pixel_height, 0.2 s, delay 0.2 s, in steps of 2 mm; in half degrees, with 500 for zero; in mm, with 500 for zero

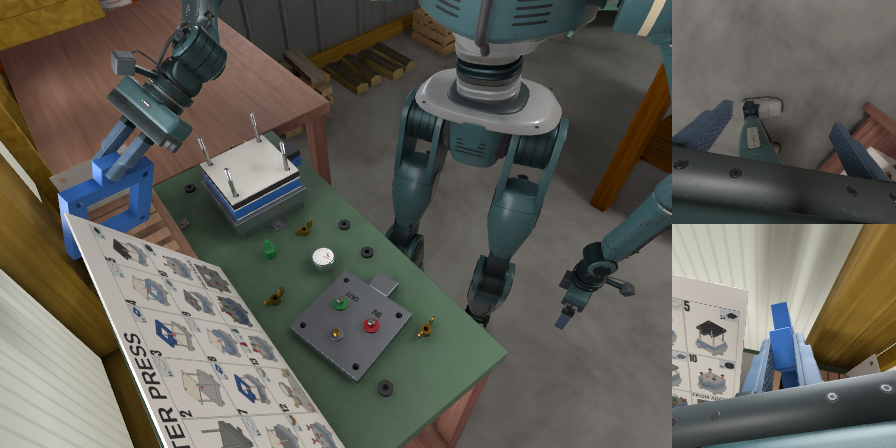R -361 410 488, -68 47 -56, -73 -34 59, 22. L 521 1037 582, 0 100 1, -61 1 -80, 110. Camera 1533, -5 75 65, 100 7 0

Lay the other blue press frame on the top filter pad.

R113146570504480529478 L568306248
